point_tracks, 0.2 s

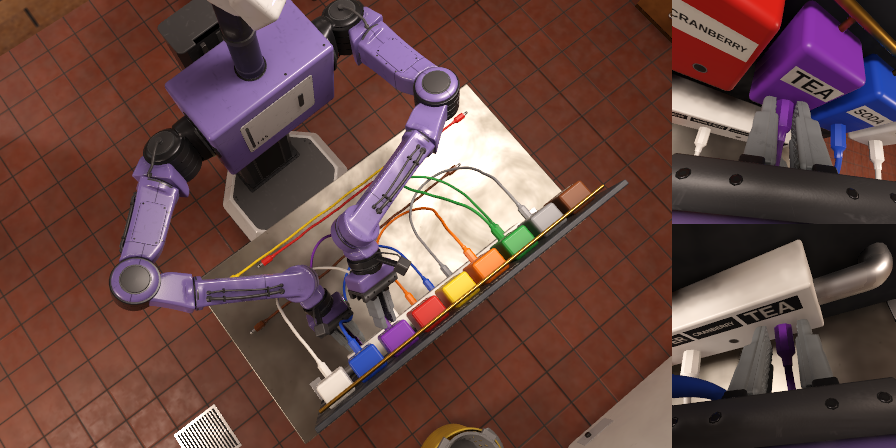R 42 275 1204, 59 70 41, -78 62 7, 26. L 100 196 1052, 31 89 34, -72 45 -53, 17. Base. Camera 1345, -1 -21 -98
0: (322.4, 307.3, 1.155)
1: (360.4, 333.2, 1.203)
2: (345.1, 344.9, 1.206)
10: (367.0, 267.6, 1.012)
11: (377.6, 322.5, 1.042)
12: (389.5, 312.7, 1.062)
base: (0.000, 0.000, 0.000)

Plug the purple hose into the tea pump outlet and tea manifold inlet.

0: (322.0, 306.8, 1.154)
1: (360.1, 332.8, 1.202)
2: (344.7, 344.6, 1.206)
10: (366.5, 267.2, 1.011)
11: (375.6, 323.4, 1.039)
12: (390.6, 311.1, 1.064)
